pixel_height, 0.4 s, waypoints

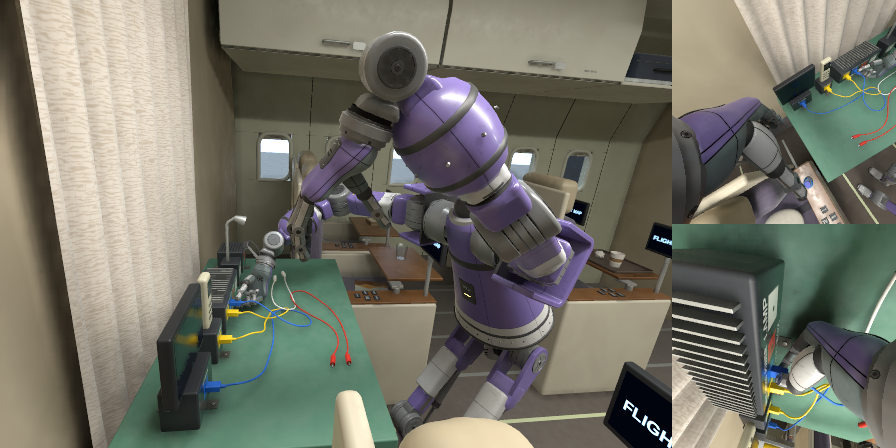R -253 523 902, -33 7 -94, 6 100 5, 0, tips 14 37 123, 16 58 126, 7 45 63, -11 43 56. L 21 153 467, 33 93 19, 94 -34 5, 96, tips 15 12 123, 21 -106 124, 4 -106 125, -13 -107 122. Base. Camera 569, 2 29 96, 100 -6 0

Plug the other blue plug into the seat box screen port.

R233299051499501501501t505530486i507467483m500499501r500500499 L343233415500500500500 B501500500
